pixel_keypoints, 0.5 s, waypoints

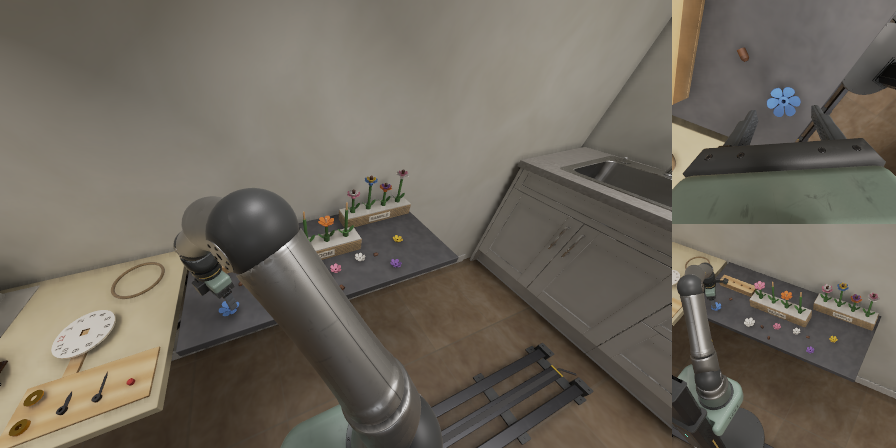R -334 220 668, 0 78 63, 81 37 -45, 78. Base. Camera 665, 0 -78 -63

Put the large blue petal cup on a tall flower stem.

R380587555 B500500500
